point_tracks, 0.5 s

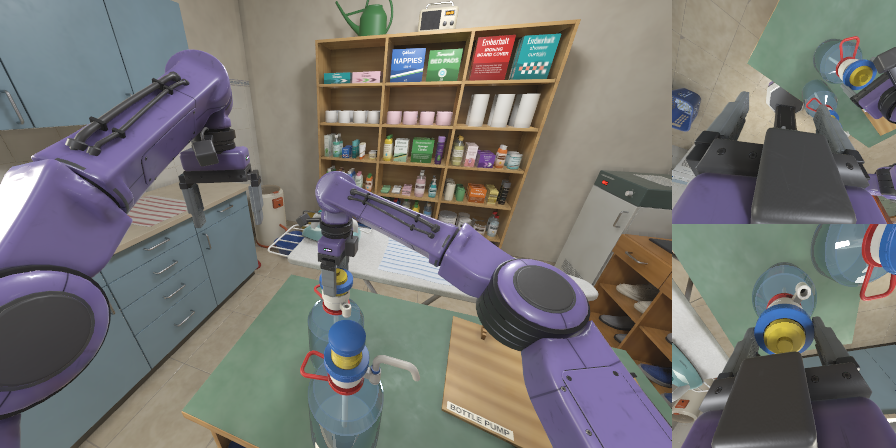R 1 128 578, 1 89 45, -35 42 -84, 77. L -196 -12 454, 0 90 44, 99 -5 11, 94. Base. Camera 640, 0 -90 -44
0: (335.3, 232.4, 0.525)
1: (342.3, 265.6, 0.619)
2: (328.0, 290.7, 0.538)
10: (214.3, 149.7, 0.400)
11: (260.3, 215.1, 0.460)
12: (195.9, 218.2, 0.447)
base: (0.000, 0.000, 0.000)

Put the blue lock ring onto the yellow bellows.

0: (335.7, 239.6, 0.532)
1: (341.4, 272.6, 0.622)
2: (328.9, 295.2, 0.550)
10: (214.6, 149.7, 0.400)
11: (260.4, 215.0, 0.460)
12: (196.0, 218.2, 0.447)
